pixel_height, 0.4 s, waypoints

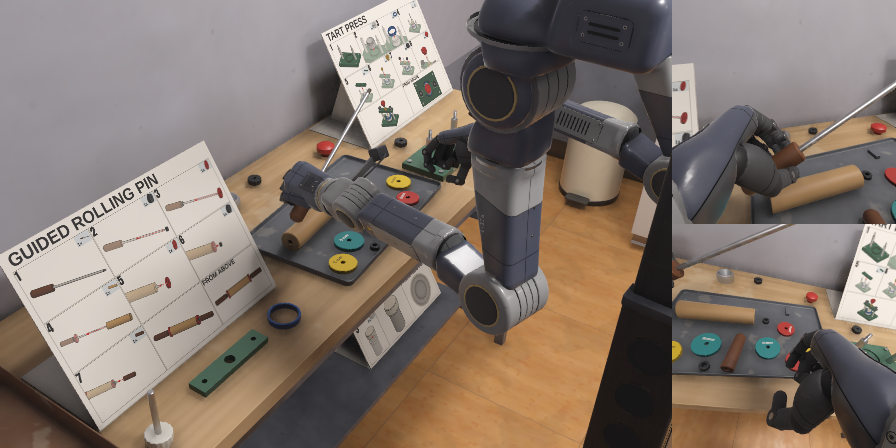R 208 789 1306, -32 91 -25, -63 0 78, 19, tips 17 23 106, 17 71 107, 6 43 74, -10 40 66, -22 39 59. L -47 762 1225, 0 72 69, 82 40 -41, 20, tips 15 -28 124, 20 -64 126, 4 -62 124, -13 -60 122, -28 -59 109. Base. Camera 904, 0 57 82, 100 0 0

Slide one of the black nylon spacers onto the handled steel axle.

R438178115500500500501t500500500i500500500m500499500r500500500l500500500 L319199138524488493485t502467487i501518493m500506498r501505499l500500500 B500500500
